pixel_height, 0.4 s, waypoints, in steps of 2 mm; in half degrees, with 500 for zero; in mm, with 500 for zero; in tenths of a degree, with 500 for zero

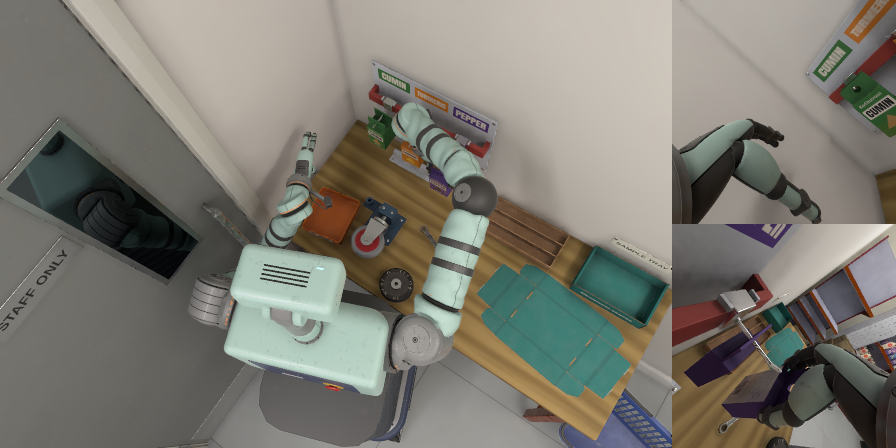R 85 1310 599, -8 99 -11, 81 0 -58, 51, tips 13 8 104, 18 71 105, 3 72 105. L -252 1283 678, 6 76 64, -7 65 -76, 81, tips 13 10 103, 18 -89 104, 3 -90 105. Base. Camera 2406, -14 93 34, 99 15 0

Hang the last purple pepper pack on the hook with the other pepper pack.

R444169548500498502485t501511499i500494500m501495500 L312153561500500500500i500500500m500500500 B500500500
